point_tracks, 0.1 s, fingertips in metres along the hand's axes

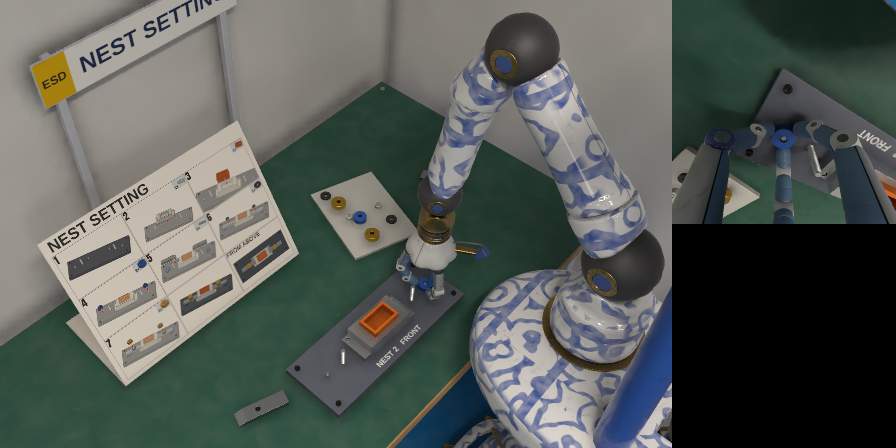R 172 111 1480, 0 65 76, -68 56 -48, 26, tips 0 -21 146, 17 11 146, -19 10 146. Base. Camera 1214, 0 -66 -75
0: (431.4, 241.9, 1.388)
1: (432.7, 274.3, 1.491)
2: (417.6, 288.6, 1.469)
3 thumb: (0.000, -0.021, 0.146)
4 index: (0.017, 0.011, 0.146)
5 middle: (-0.019, 0.010, 0.146)
base: (0.000, 0.000, 0.000)

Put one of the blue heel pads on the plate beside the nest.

0: (431.3, 242.1, 1.389)
1: (434.4, 272.7, 1.494)
2: (415.7, 290.5, 1.467)
3 thumb: (0.000, -0.027, 0.147)
4 index: (0.024, 0.014, 0.146)
5 middle: (-0.024, 0.013, 0.147)
